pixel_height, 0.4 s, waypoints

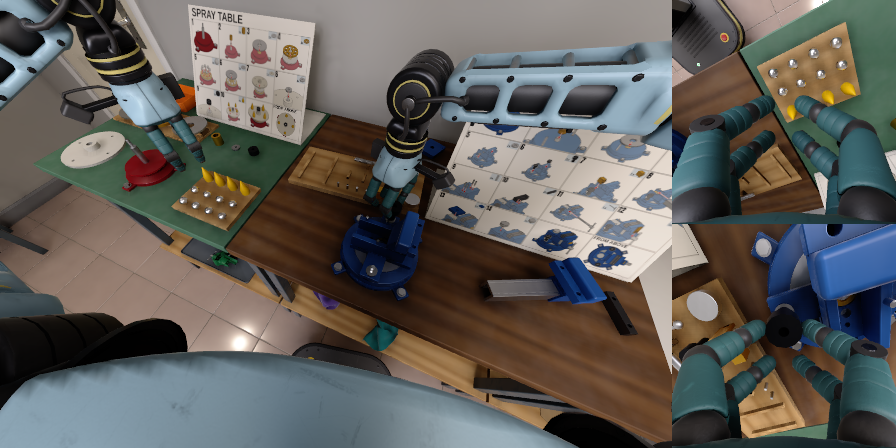R 106 359 297, 0 100 0, -66 0 -75, 28, tips 19 -22 131, 19 22 131, -19 16 130, -19 -16 130. L -277 272 335, 0 100 0, -66 0 75, 16, tips 19 17 131, 19 -16 131, -19 -16 131, -19 16 131. Base. Camera 454, 0 83 56, 100 0 0

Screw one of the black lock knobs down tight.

R387200094500527500481t500520491i500469485m500471485r500530485 L184155181t500499500i500500500m500500500r500500500 B500500500
